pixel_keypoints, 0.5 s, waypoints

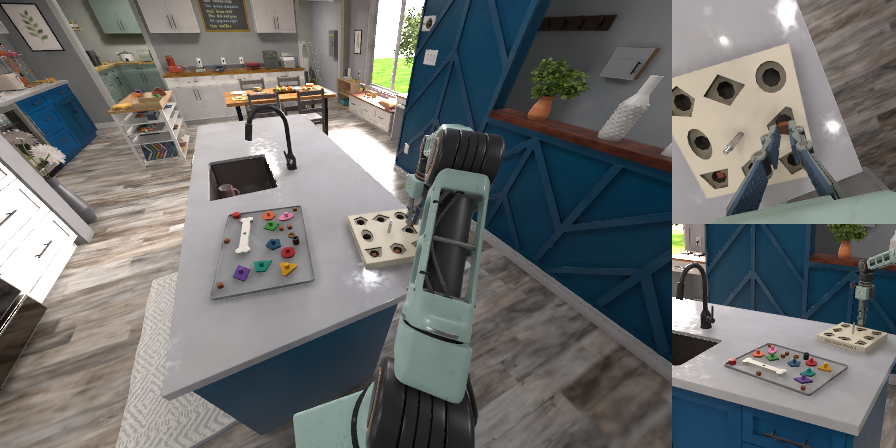R 291 -16 852, 0 76 66, 98 -13 15, 16. Base. Head -16 41. Camera 630, 0 -76 -65

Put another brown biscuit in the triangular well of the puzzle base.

R582456508572496508577494506 B500500500
